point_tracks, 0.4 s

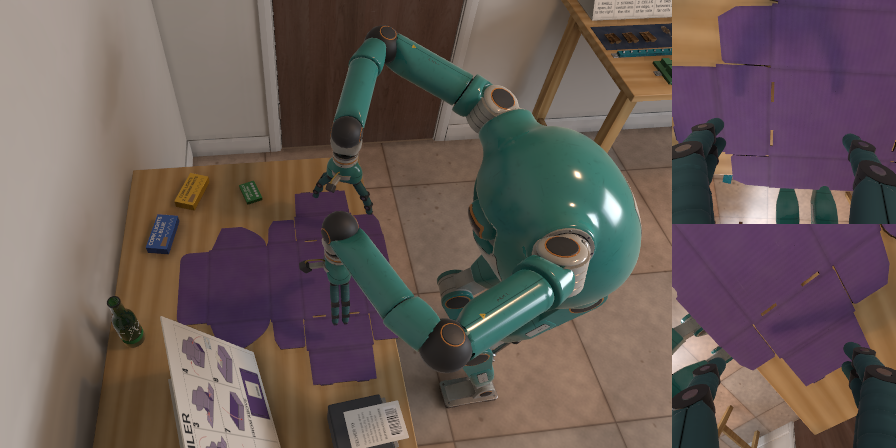R 18 -62 1420, -3 61 79, -90 -35 24, 126, tips 0 -74 146, 12 73 147, -12 73 147. L 1 154 1268, -3 62 79, -12 -78 61, 126, tips 0 74 145, 12 -73 147, -12 -73 147. Base. Camera 1172, 3 -62 -79
0: (343.8, 166.6, 1.325)
1: (368.0, 208.6, 1.402)
2: (316.7, 189.4, 1.438)
3: (0.000, -0.074, 0.146)
4: (0.012, 0.073, 0.147)
5: (-0.012, 0.073, 0.147)
10: (337.1, 260.6, 1.174)
11: (331.8, 263.6, 1.313)
12: (339.4, 318.0, 1.224)
13: (0.000, 0.074, 0.145)
14: (0.012, -0.073, 0.147)
15: (-0.012, -0.073, 0.147)
base: (0.000, 0.000, 0.000)

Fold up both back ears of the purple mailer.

0: (333.4, 183.3, 1.323)
1: (349.5, 233.0, 1.382)
2: (315.8, 197.2, 1.453)
10: (334.2, 269.2, 1.185)
11: (329.2, 271.3, 1.324)
12: (336.6, 325.7, 1.235)
